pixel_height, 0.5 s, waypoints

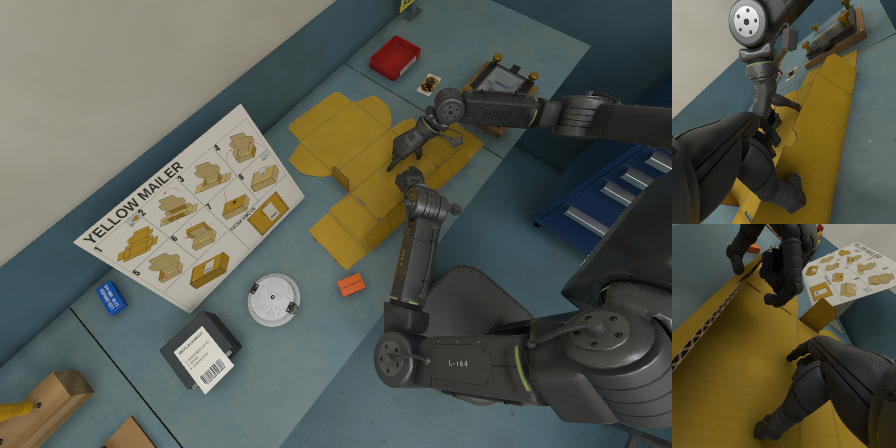R 175 789 510, -1 100 0, -91 -1 -40, 60, tips 12 -11 102, 12 87 104, 5 37 63, -8 34 55, -18 32 50. L 177 746 398, 0 99 17, 3 17 -99, 30, tips 15 -10 91, 13 -67 91, 5 -37 62, -8 -34 56, -17 -33 50. Base. Camera 800, -3 93 38, 100 3 0

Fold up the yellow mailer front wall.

R403165000500500499485t504505502i502488503m500500500r500500500l500500500 L404185055500500500497t495496499m500500500r500499500l500500500 B500500500
